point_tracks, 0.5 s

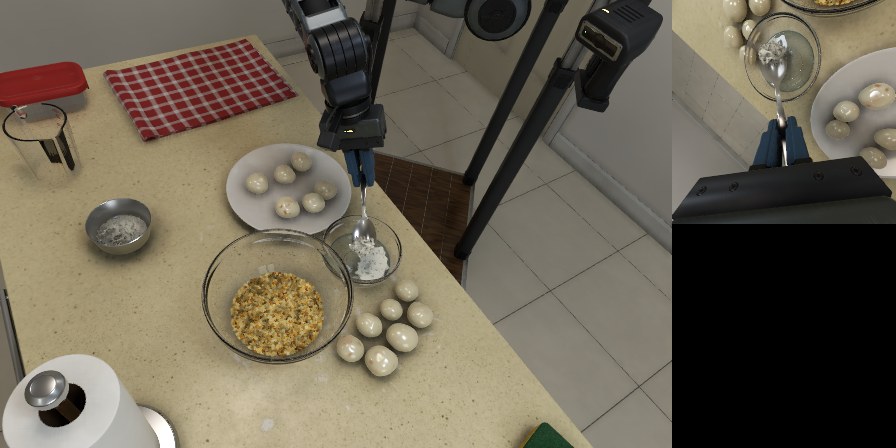R 47 -81 813, 20 72 66, -96 2 27, 12. Camera 717, 12 -61 -78
0: (349.9, 114.1, 0.733)
1: (371.9, 175.1, 0.808)
2: (353.4, 176.0, 0.817)

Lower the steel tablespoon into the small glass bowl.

0: (330.2, 125.3, 0.711)
1: (366.7, 176.9, 0.789)
2: (356.4, 176.9, 0.800)
